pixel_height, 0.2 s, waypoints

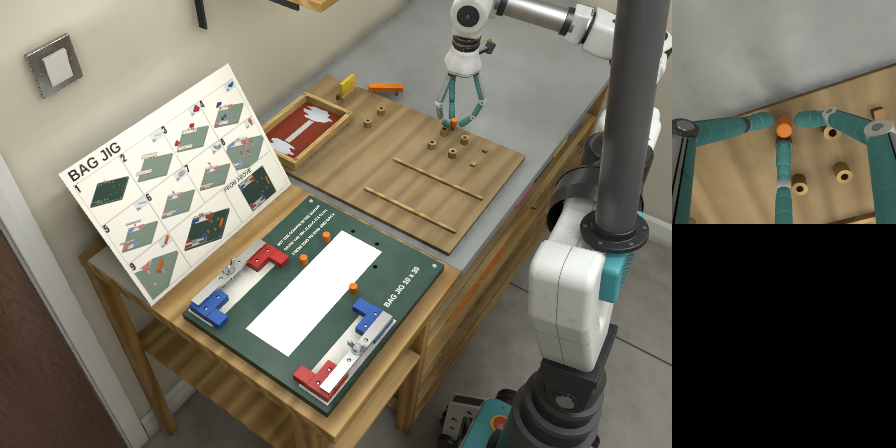R 276 961 1229, 0 100 0, 10 0 -100, 25, tips 0 -19 200, 17 9 199, -17 9 200. Base. Camera 1004, -1 73 68, 100 1 0

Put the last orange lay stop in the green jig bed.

R453119043500500500498t500503500i498499500m503499500 B500500500
